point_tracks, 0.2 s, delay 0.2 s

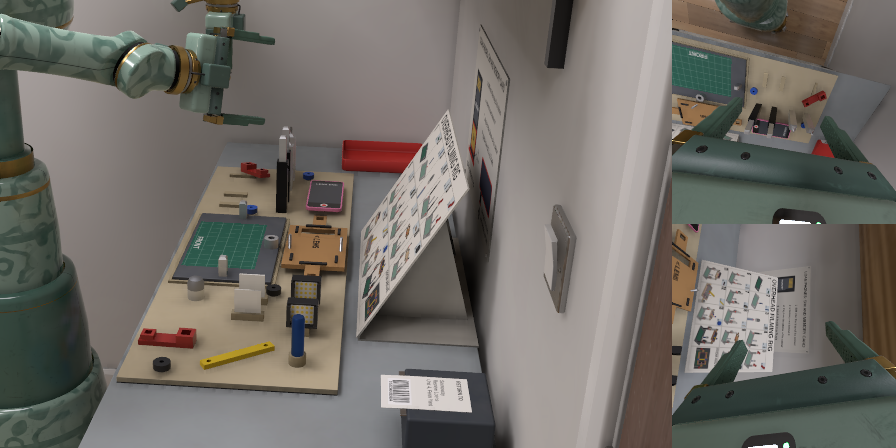R -115 -218 1412, 80 1 60, 14 -98 -17, 110. L -229 -310 1877, -4 92 39, 5 -39 92, 110. Base. Camera 741, 4 -92 -39
0: (188.4, 71.0, 1.340)
1: (253.9, 122.2, 1.422)
2: (264.6, 36.4, 1.401)
10: (220.9, 9.4, 1.830)
11: (226.5, 62.0, 1.937)
12: (216.1, 77.2, 1.817)
base: (0.000, 0.000, 0.000)

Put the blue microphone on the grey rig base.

0: (184.2, 73.0, 1.365)
1: (217.5, 148.1, 1.444)
2: (240.0, 74.1, 1.481)
10: (221.0, 9.5, 1.830)
11: (226.6, 62.0, 1.937)
12: (216.2, 77.3, 1.817)
